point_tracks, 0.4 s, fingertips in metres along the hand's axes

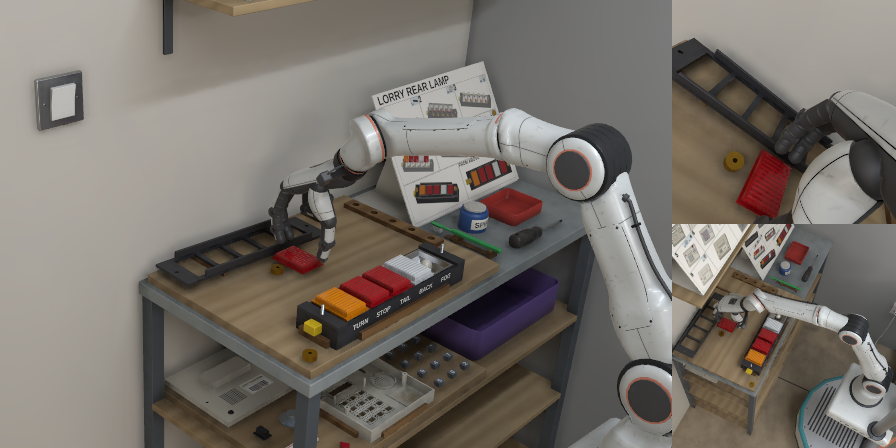R -62 35 1934, -8 89 45, -74 -35 58, 79, tips 22 16 177, 34 117 178, 9 117 178, -14 57 93, -30 55 85. Camera 969, 7 -89 -45
0: (306.6, 184.8, 1.880)
1: (321.4, 250.8, 1.905)
2: (284.5, 232.2, 1.962)
3 thumb: (0.022, 0.016, 0.177)
4 index: (0.034, 0.117, 0.178)
5 middle: (0.009, 0.117, 0.178)
6 ring: (-0.014, 0.057, 0.093)
7 little: (-0.030, 0.055, 0.085)

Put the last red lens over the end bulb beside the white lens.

0: (306.0, 187.0, 1.883)
1: (319.8, 252.9, 1.909)
2: (283.1, 233.4, 1.966)
4 index: (0.034, 0.116, 0.178)
5 middle: (0.009, 0.116, 0.178)
6 ring: (-0.014, 0.058, 0.093)
7 little: (-0.030, 0.056, 0.085)
